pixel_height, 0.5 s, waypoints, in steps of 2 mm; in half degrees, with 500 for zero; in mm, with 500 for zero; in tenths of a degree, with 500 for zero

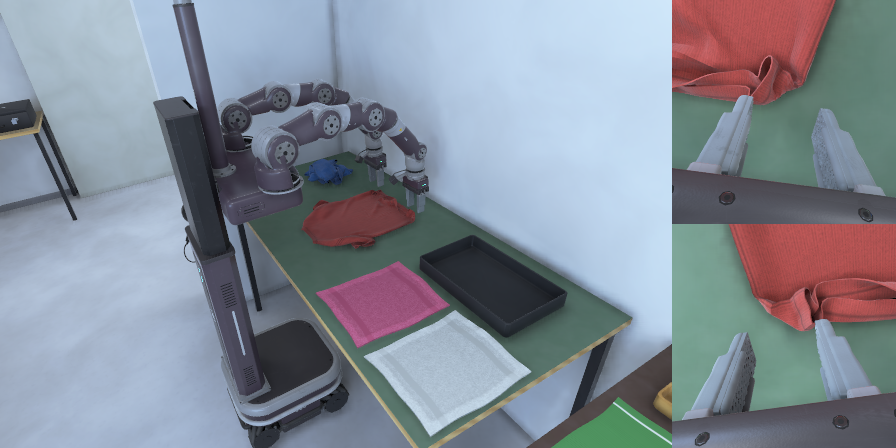R 242 790 1396, 3 100 2, -48 0 88, 50. L 114 787 1628, 4 100 3, -49 0 87, 50. Base. Camera 1629, -4 52 85, 100 7 0

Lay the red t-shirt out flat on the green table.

R414196440506500490501 L375171442506500491500 B500500500
